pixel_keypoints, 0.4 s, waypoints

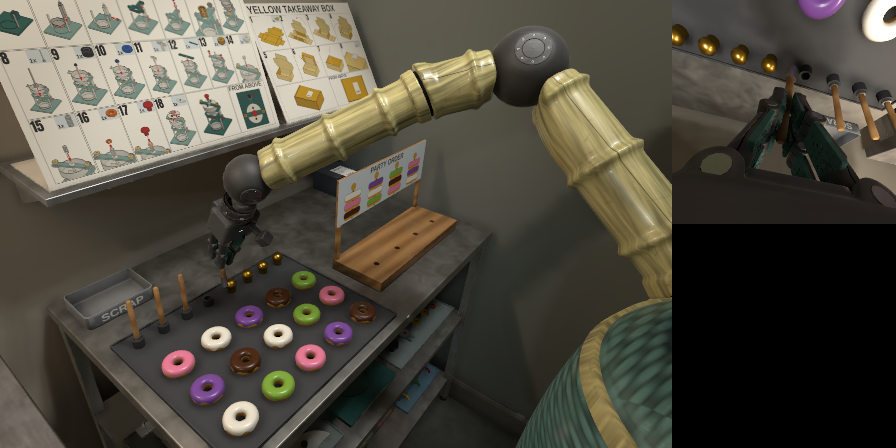R -244 64 903, -40 61 68, -63 36 -69, 8. Base. Camera 647, 4 -87 -49

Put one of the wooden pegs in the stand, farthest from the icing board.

R476485525459534519453539526 B500500500
